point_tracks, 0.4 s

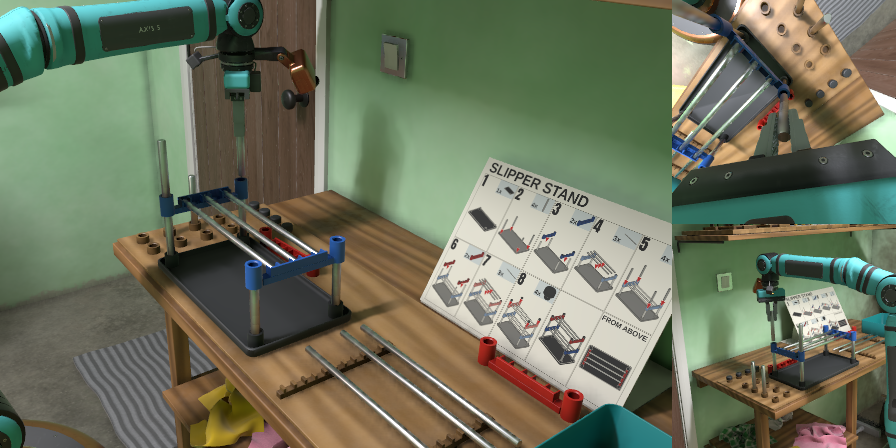R -194 -191 1359, -2 91 41, -10 -41 91, 15. Base. Camera 671, 2 -91 -41
0: (236.3, 67.6, 1.309)
1: (238.3, 130.1, 1.343)
2: (238.8, 125.2, 1.375)
base: (0.000, 0.000, 0.000)

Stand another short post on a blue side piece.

0: (235.6, 73.1, 1.313)
1: (237.7, 134.2, 1.354)
2: (238.0, 131.3, 1.372)
